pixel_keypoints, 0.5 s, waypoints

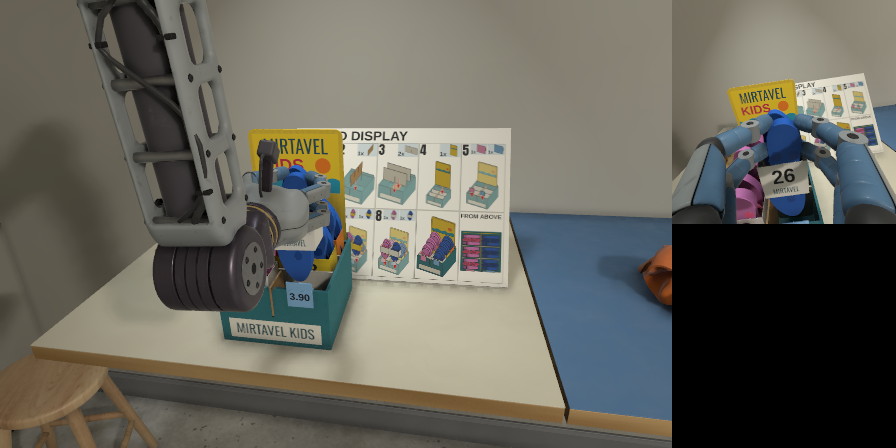R -55 -48 643, 21 -35 91, 97 16 -17, 22, tips 19 -19 144, 18 18 145, -18 25 146, -18 -25 146. Base. Camera 475, -4 -91 -41

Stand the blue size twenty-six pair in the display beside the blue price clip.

R435554542454500534472505538t500504498i500494498m500487496r500514496
